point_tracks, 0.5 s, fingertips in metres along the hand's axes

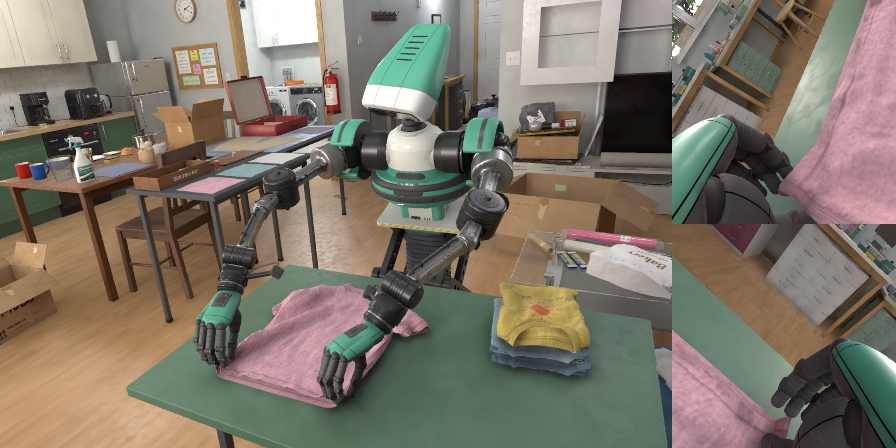R -232 282 1016, 2 99 12, -29 12 -95, 22, tips 15 28 124, 20 66 126, 4 65 125, -13 67 123, -28 66 110. L 10 312 892, -6 100 4, 93 4 37, 21, tips 15 -29 124, 21 -66 125, 4 -64 125, -13 -66 122, -28 -67 110. Base. Camera 628, -9 -94 -34
0: (222.5, 300.8, 1.002)
1: (230.3, 352.2, 1.036)
2: (220.2, 359.8, 0.996)
3 thumb: (0.015, 0.028, 0.124)
4 index: (0.020, 0.066, 0.126)
5 middle: (0.004, 0.065, 0.125)
6 ring: (-0.013, 0.067, 0.123)
7 little: (-0.028, 0.066, 0.110)
10: (344.9, 327.0, 0.887)
11: (350.9, 389.8, 0.900)
12: (330.2, 391.6, 0.885)
13 thumb: (0.015, -0.029, 0.124)
14 index: (0.021, -0.066, 0.125)
15 middle: (0.004, -0.064, 0.125)
16 ring: (-0.013, -0.066, 0.122)
17 little: (-0.028, -0.067, 0.110)
base: (0.000, 0.000, 0.000)

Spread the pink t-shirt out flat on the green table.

0: (221.4, 301.0, 1.002)
1: (229.7, 352.5, 1.037)
2: (218.1, 360.8, 0.991)
3 thumb: (0.015, 0.025, 0.124)
4 index: (0.021, 0.068, 0.125)
5 middle: (0.004, 0.068, 0.125)
6 ring: (-0.013, 0.068, 0.122)
7 little: (-0.028, 0.070, 0.109)
10: (345.0, 327.2, 0.887)
11: (352.0, 390.8, 0.898)
12: (328.4, 392.5, 0.880)
13 thumb: (0.015, -0.026, 0.124)
14 index: (0.021, -0.068, 0.125)
15 middle: (0.004, -0.069, 0.125)
16 ring: (-0.013, -0.068, 0.122)
17 little: (-0.028, -0.070, 0.109)
base: (0.000, 0.000, -0.001)
